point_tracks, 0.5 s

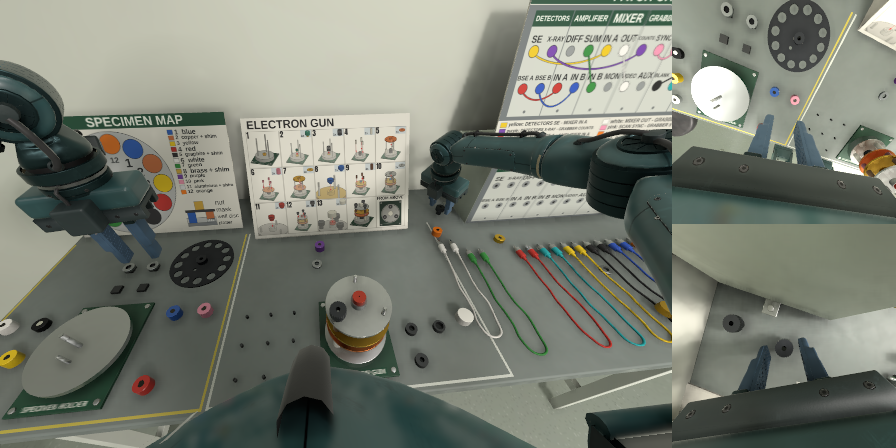R 307 -54 696, 26 56 79, 60 54 -59, 40. L -299 41 359, 0 74 67, 97 -16 18, 29. Base. Camera 464, 0 -74 -68
0: (443.3, 175.5, 0.602)
1: (430.9, 199.7, 0.714)
2: (448.4, 209.8, 0.679)
10: (80.4, 182.7, 0.279)
11: (155.8, 247.2, 0.364)
12: (119.4, 253.2, 0.355)
base: (0.000, 0.000, 0.000)

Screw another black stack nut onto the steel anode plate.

0: (442.4, 176.8, 0.604)
1: (436.1, 203.9, 0.705)
2: (441.9, 207.2, 0.693)
